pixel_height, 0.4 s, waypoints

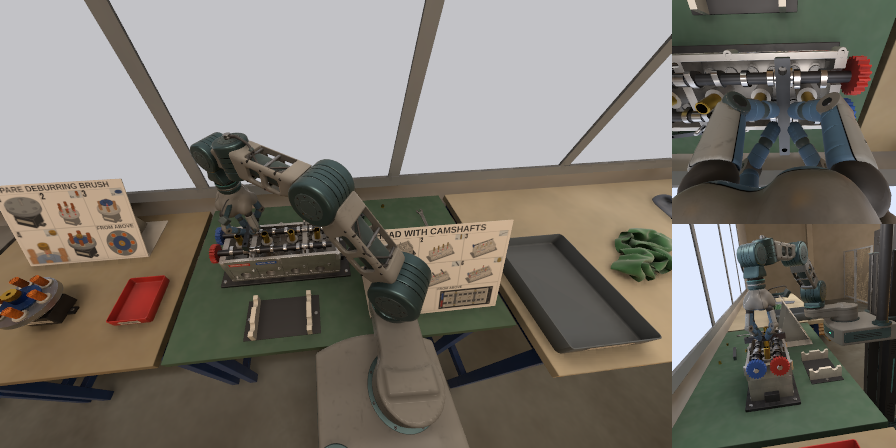R -276 537 457, 0 100 -1, -76 1 65, 22, tips 0 -21 154, 19 0 154, 0 20 154, -20 0 155. Base. Head -6 49. Camera 743, 0 75 66, 100 0 0

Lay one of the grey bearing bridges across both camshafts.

R248227202500500500485t500520489i468500477m497465475r536500474 B500500500 E499500
